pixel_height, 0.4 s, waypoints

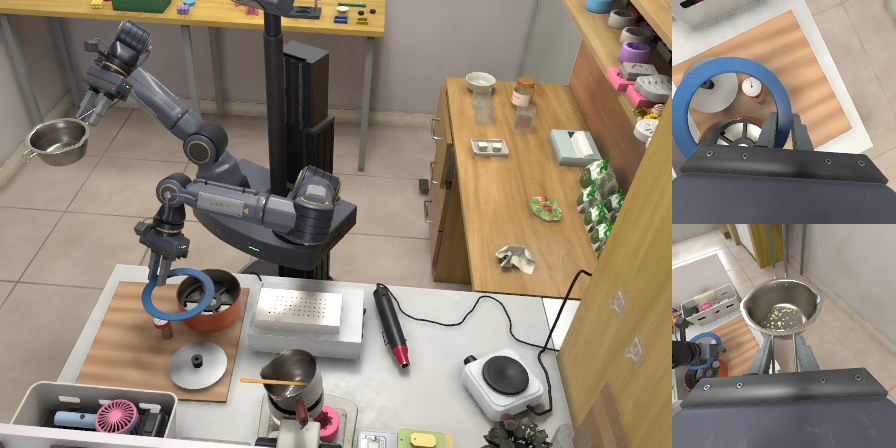R -567 752 1256, -42 61 -67, -85 0 53, 33. L -388 1027 999, -24 90 -36, -82 0 57, 20. Base. Camera 1165, 2 65 76, 100 -3 0

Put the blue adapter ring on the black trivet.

R087117413500500500490 L181263134501499499491 B500500500
